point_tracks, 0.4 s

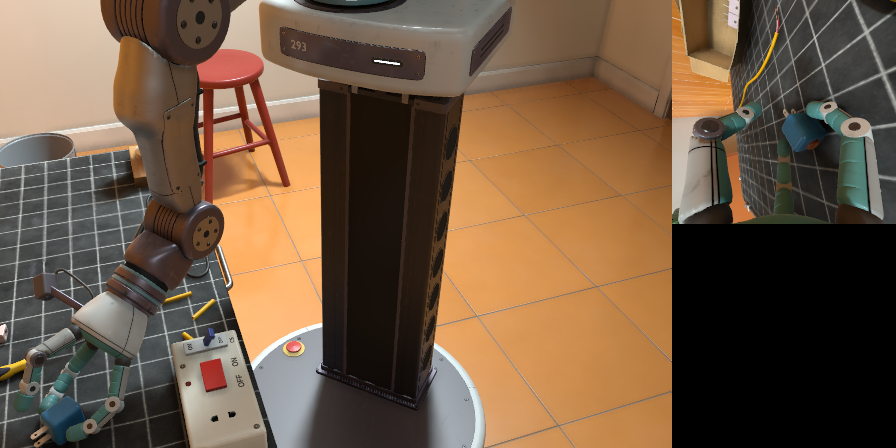R -280 184 665, -51 81 -29, 43 54 73, 50, tips 0 -32 123, 28 16 123, -27 16 123. Camera 572, 0 -82 -57
0: (123.3, 307.2, 0.700)
1: (22.6, 398.0, 0.640)
2: (75.3, 421.8, 0.691)
3: (0.000, -0.032, 0.123)
4: (0.028, 0.016, 0.123)
5: (-0.027, 0.016, 0.123)

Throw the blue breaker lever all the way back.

0: (122.6, 259.3, 0.669)
1: (31.9, 362.4, 0.633)
2: (98.2, 379.4, 0.680)
5: (-0.028, 0.016, 0.123)
